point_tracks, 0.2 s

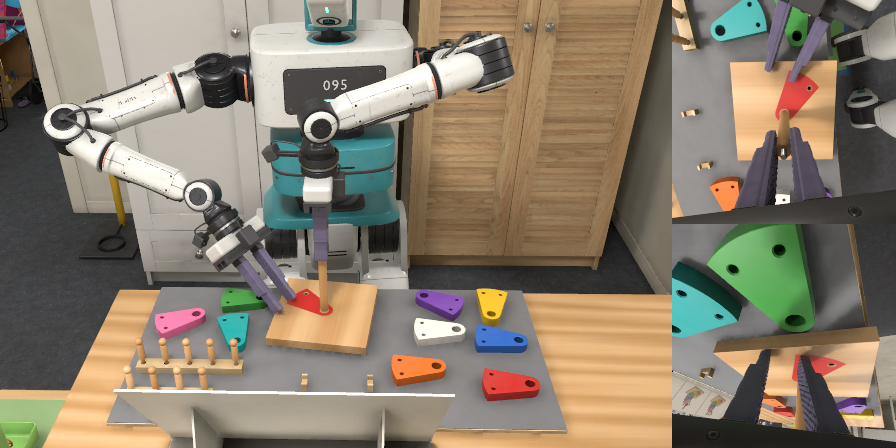R -106 150 1332, 60 80 4, 56 -45 70, 32. L -27 49 1254, 1 85 53, 4 -53 85, 14. Base. Camera 1681, -1 -85 -53
0: (244.6, 250.5, 1.327)
1: (273.0, 306.3, 1.314)
2: (289.3, 292.2, 1.351)
10: (318.9, 192.9, 1.190)
11: (321.1, 244.1, 1.268)
12: (320.0, 254.5, 1.239)
base: (0.000, 0.000, 0.000)

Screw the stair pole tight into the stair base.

0: (244.7, 251.0, 1.328)
1: (273.0, 306.8, 1.315)
2: (289.3, 292.7, 1.352)
10: (318.9, 194.0, 1.191)
11: (323.4, 247.3, 1.263)
12: (317.5, 252.7, 1.248)
